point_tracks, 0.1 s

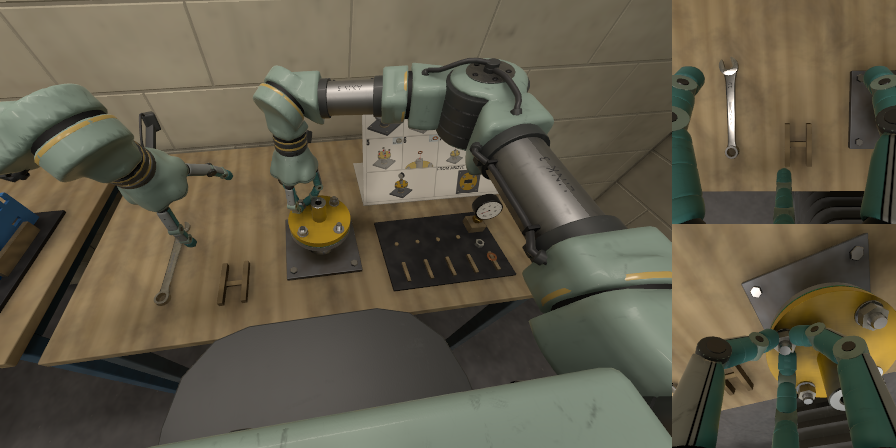R -82 -49 598, -1 62 79, 74 53 -41, 12, tips 0 -14 145, 15 6 146, -9 9 146. L -276 -48 492, -7 17 98, 80 -58 16, 142, tips 0 82 147, 71 -41 147, -71 -41 147. Base. Head -8 52. Camera 1387, 0 -62 -79
0: (292.5, 159.1, 0.503)
1: (294.2, 198.1, 0.604)
2: (303.9, 205.1, 0.591)
3: (0.000, -0.014, 0.145)
4: (0.015, 0.006, 0.146)
5: (-0.009, 0.009, 0.146)
10: (147.3, 175.2, 0.374)
11: (225.4, 174.1, 0.504)
12: (148.6, 222.6, 0.479)
13: (0.000, 0.082, 0.147)
14: (0.071, -0.041, 0.147)
15: (-0.071, -0.041, 0.147)
base: (0.000, 0.000, 0.000)
head: (-0.142, 0.900)

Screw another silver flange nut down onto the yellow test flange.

0: (292.3, 159.5, 0.503)
1: (292.8, 197.3, 0.607)
2: (305.1, 206.8, 0.589)
3: (0.001, 0.012, 0.129)
4: (-0.023, -0.003, 0.119)
5: (0.017, -0.015, 0.121)
10: (147.3, 175.2, 0.373)
11: (225.3, 174.1, 0.504)
12: (148.7, 222.6, 0.479)
15: (-0.070, -0.041, 0.146)
base: (0.000, 0.000, -0.001)
